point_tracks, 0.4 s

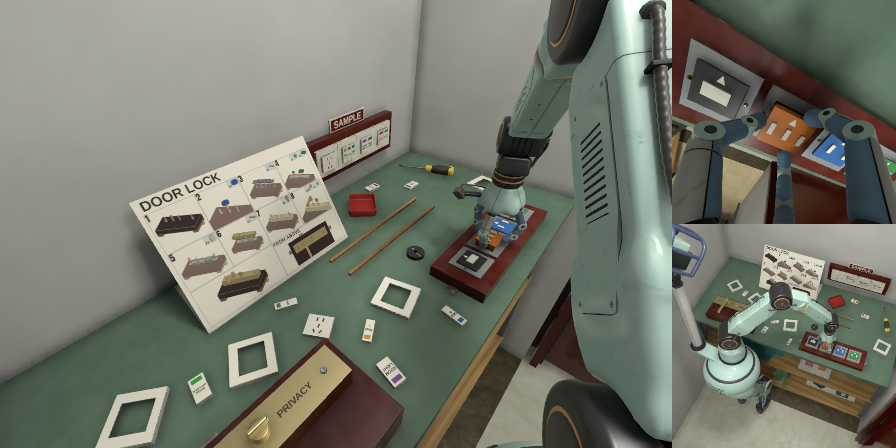R 376 30 737, 7 79 60, 71 -46 53, 50, tips 0 -31 146, 30 17 146, -30 18 146. Base. Camera 547, -6 -80 -60
0: (502.0, 193.3, 0.665)
1: (482.4, 242.4, 0.718)
2: (495.0, 228.4, 0.756)
3: (0.000, -0.031, 0.146)
4: (0.030, 0.017, 0.146)
5: (-0.030, 0.018, 0.146)
base: (0.000, 0.000, 0.000)

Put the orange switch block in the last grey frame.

0: (501.4, 195.1, 0.668)
1: (483.4, 242.3, 0.725)
2: (493.2, 231.4, 0.755)
3: (0.000, -0.026, 0.145)
4: (0.016, 0.014, 0.142)
5: (-0.016, 0.013, 0.142)
